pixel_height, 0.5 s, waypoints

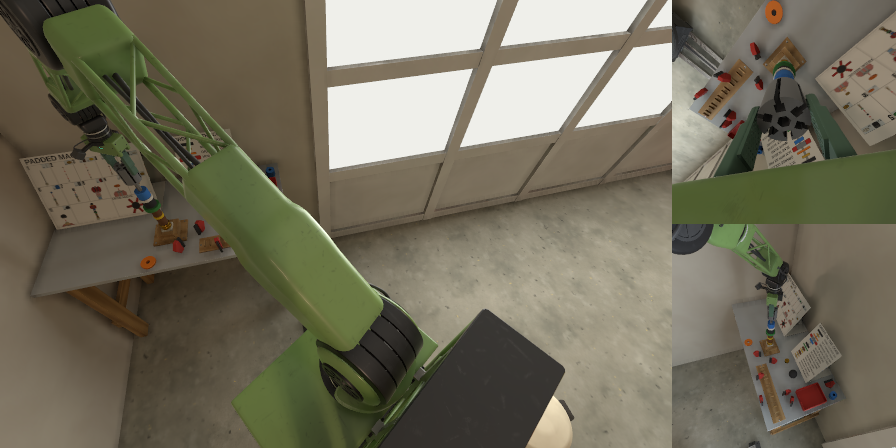R -688 711 751, 0 100 0, -97 0 26, 55. Base. Camera 1066, 0 80 60, 100 0 0

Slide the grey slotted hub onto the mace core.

R132179312500500500492 B500500500
